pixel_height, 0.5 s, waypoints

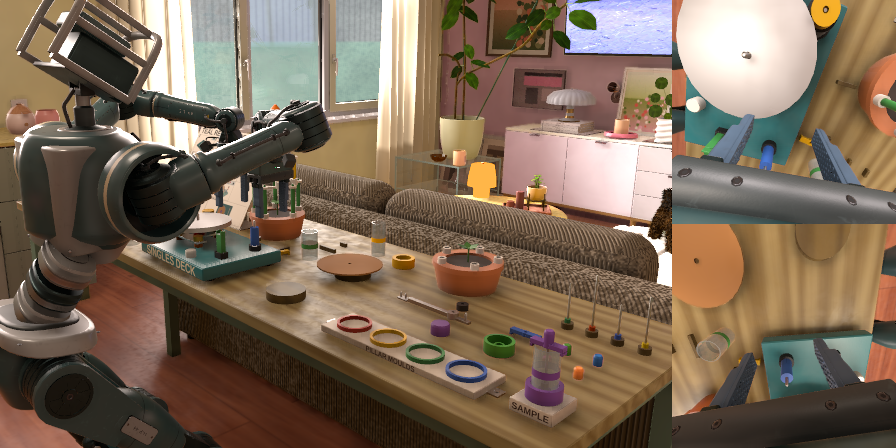R -155 401 1607, 0 100 0, -65 0 -76, 70. L -271 409 1745, -1 100 0, 70 1 71, 70. Base. Camera 562, 0 26 96, 100 0 0

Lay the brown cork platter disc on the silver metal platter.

R314235115499509500500 L247204141500504499500 B500500500
